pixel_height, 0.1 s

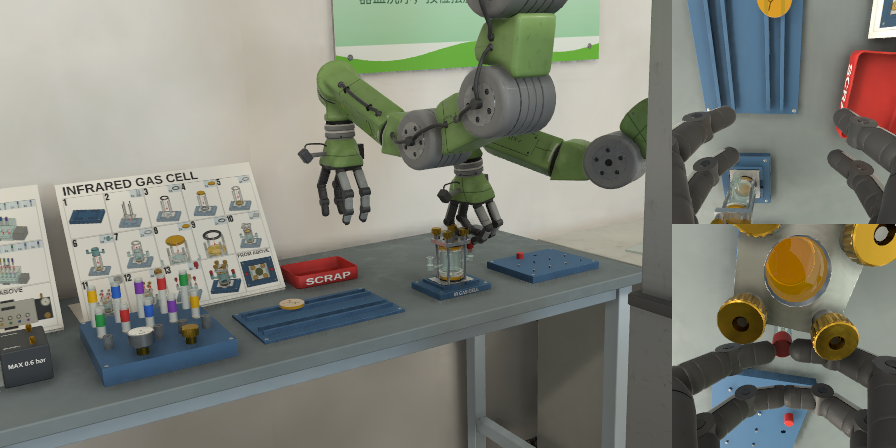R 275 377 1482, 9 99 9, -65 -1 76, 9, tips 17 -13 131, 18 12 131, -18 5 129, -18 -5 129. L 0 288 1420, 0 100 0, -45 0 89, 74, tips 19 45 146, 18 -45 147, -18 -45 146, -18 45 146. Base. Camera 467, -1 21 98, 100 5 0

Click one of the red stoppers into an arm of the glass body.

R475243085499500499491t501515490i500478485m500484488r500516488 L343211179500500500501t500500500i500500500m500500500r500501500 B500500500
